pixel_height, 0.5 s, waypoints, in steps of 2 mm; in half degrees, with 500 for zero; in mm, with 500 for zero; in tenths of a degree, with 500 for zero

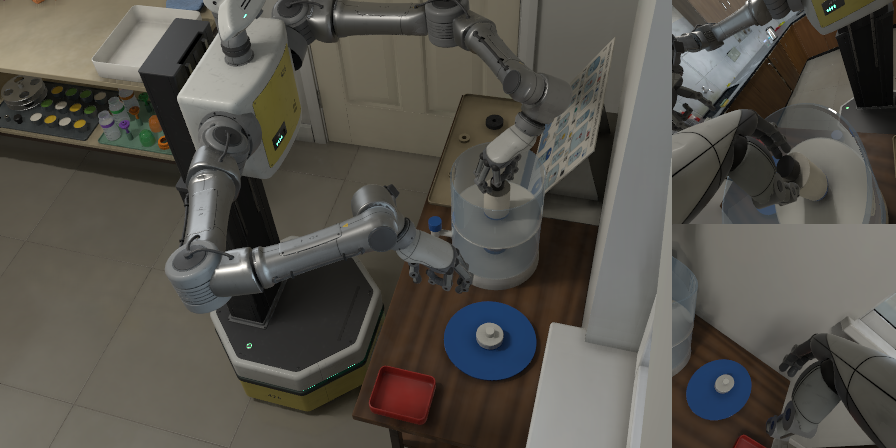R 34 1283 906, 0 100 0, 95 0 -31, 67, tips 12 9 134, 26 92 136, 7 93 136, -11 43 71. L 189 1343 1210, 0 100 -2, 89 1 45, 44, tips 14 -21 134, 26 -81 135, 7 -81 135, -11 -43 71. Base. Camera 2382, -10 76 64, 99 13 0

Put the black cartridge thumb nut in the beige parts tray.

R437278550500500500501t500500500i500500500m500500500r500500500 L496178519502518500501t500500500i500499501m500500500r500500500 B500500500
